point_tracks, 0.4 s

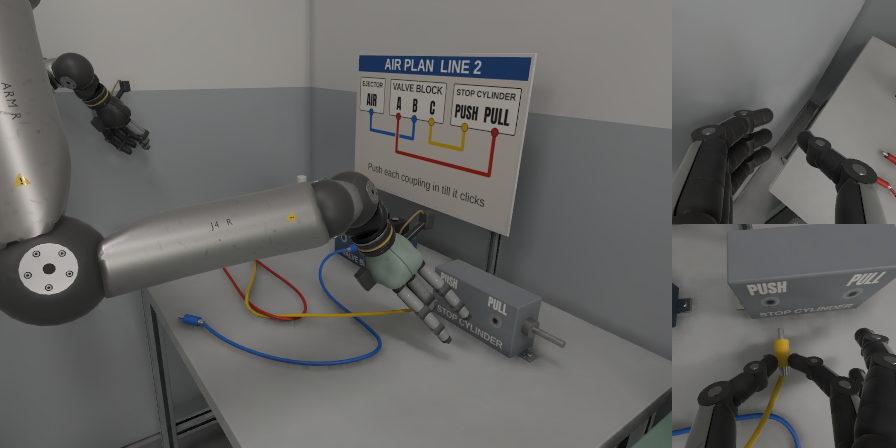R 134 128 743, 50 69 53, 52 25 -82, 8, tips 0 -15 144, 23 78 145, 0 11 146, -23 77 145. L -511 -208 1184, 23 52 82, 92 15 -36, 24, tips 0 22 145, 23 -20 147, 0 -20 147, -23 -20 147. Base. Camera 431, 2 -94 -34
0: (385.0, 253.5, 0.679)
1: (411.9, 298.6, 0.754)
2: (423.5, 305.6, 0.731)
3: (0.000, -0.015, 0.144)
4: (0.023, 0.078, 0.145)
5: (0.000, 0.011, 0.146)
6: (-0.023, 0.077, 0.145)
10: (106.7, 108.6, 1.085)
11: (143.2, 143.2, 1.176)
12: (130.0, 141.6, 1.192)
13: (0.000, 0.022, 0.145)
14: (0.023, -0.020, 0.147)
15: (0.000, -0.020, 0.147)
16: (-0.023, -0.020, 0.147)
base: (0.000, 0.000, 0.000)

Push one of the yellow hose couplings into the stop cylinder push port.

0: (393.8, 247.6, 0.698)
1: (420.4, 293.9, 0.769)
2: (428.6, 298.5, 0.752)
3: (0.000, -0.001, 0.138)
4: (0.023, 0.077, 0.145)
5: (0.000, -0.010, 0.136)
6: (-0.023, 0.078, 0.145)
10: (106.8, 108.6, 1.086)
11: (143.3, 143.2, 1.176)
12: (130.0, 141.6, 1.192)
13: (0.000, 0.023, 0.145)
